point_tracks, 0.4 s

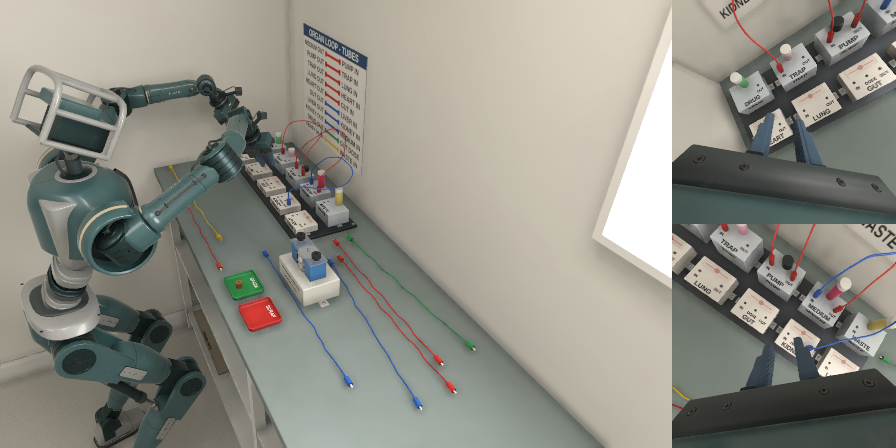R -226 -203 1749, 30 53 79, 94 -2 -34, 28. L -345 -357 1977, 51 61 61, -21 78 -59, 28. Base. Camera 973, 2 -83 -55
0: (251.0, 137.1, 1.654)
1: (259.9, 161.6, 1.757)
2: (272.9, 160.8, 1.741)
10: (221.4, 103.1, 1.904)
11: (240.1, 131.4, 1.963)
12: (244.2, 122.8, 1.991)
base: (0.000, 0.000, 0.000)

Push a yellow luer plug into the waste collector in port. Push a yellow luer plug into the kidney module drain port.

0: (241.9, 134.8, 1.625)
1: (247.7, 165.9, 1.712)
2: (261.7, 163.9, 1.702)
10: (213.5, 97.3, 1.899)
11: (226.2, 128.2, 1.962)
12: (233.2, 120.2, 1.987)
